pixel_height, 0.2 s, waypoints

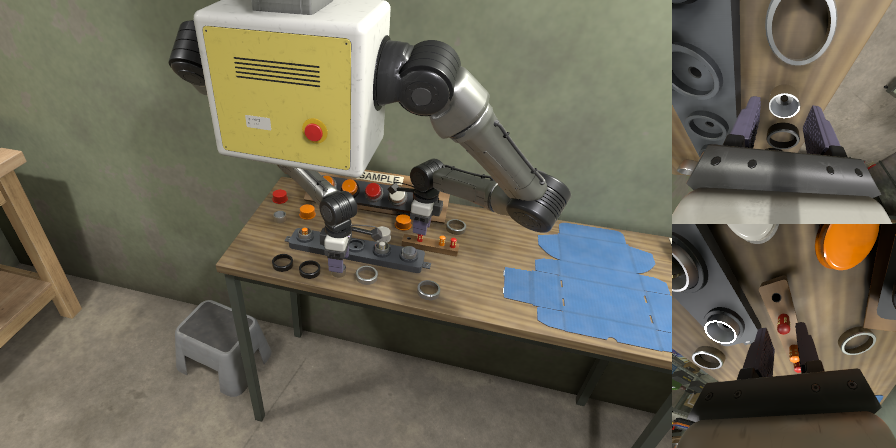R 239 840 1082, 0 100 1, 40 -1 92, 30. L -1 866 967, 0 100 -1, -24 -1 -97, 55. Base. Camera 914, -1 61 79, 100 1 0

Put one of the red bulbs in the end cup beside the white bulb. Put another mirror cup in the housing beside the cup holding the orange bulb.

R420231053 L338265026 B500500500
